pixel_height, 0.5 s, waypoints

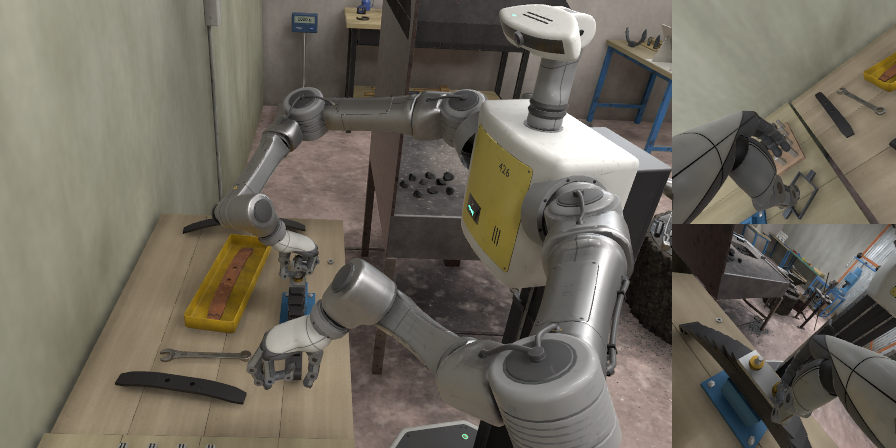R -52 791 1059, 0 100 1, 94 0 33, 3, tips 18 38 122, 19 65 123, 7 49 67, -11 46 60. L -47 705 658, 0 100 0, 100 0 2, 50, tips 13 -17 134, 26 -84 135, 7 -84 135, -11 -44 72. Base. Camera 939, 3 52 86, 100 -5 0

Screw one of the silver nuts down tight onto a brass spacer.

R296275148499637501497t500510496i502489495m500499500r500499501 L287377233500500500500t499501500i500499500m500499500r500500500 B500500500
